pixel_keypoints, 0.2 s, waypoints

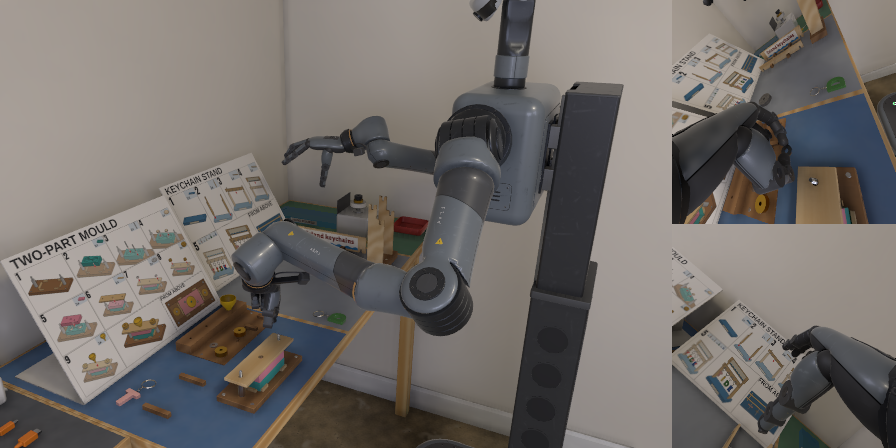R -86 -146 1509, -50 76 41, -84 -54 -1, 96, tips 17 -13 122, 29 106 123, 6 107 125, -18 107 121. L -140 207 1165, -2 93 36, 6 36 -93, 3, tips 17 -31 107, 25 -58 109, 6 -44 65, -13 -41 58. Camera 682, 1 -93 -36

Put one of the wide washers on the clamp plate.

R489366500486437500451403500t500500500i500500500m500500500r500500500 L439577461440658464440652460t501496498i500504498m500500500r500500500
